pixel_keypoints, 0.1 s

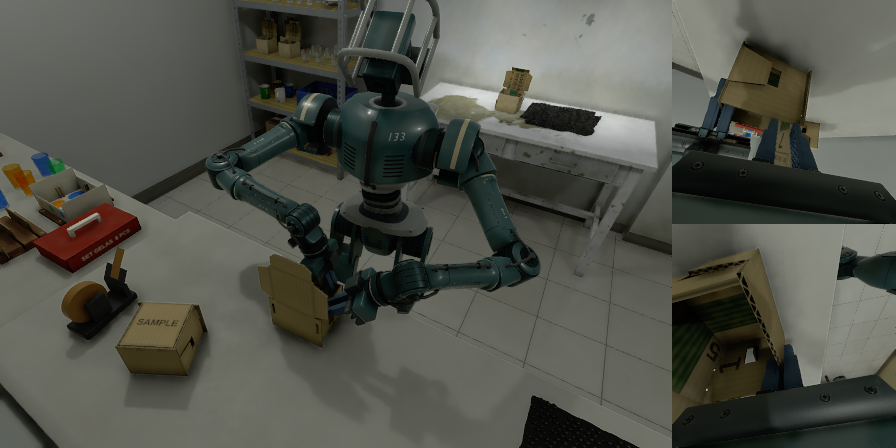R -6 165 942, 33 83 45, 48 -55 68, 3. L -11 185 839, -74 38 56, -25 62 -75, 18. Base. Camera 782, 0 -79 -62

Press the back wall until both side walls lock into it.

R480540500496600503498594498 L541621482496651489502628494 B500500500
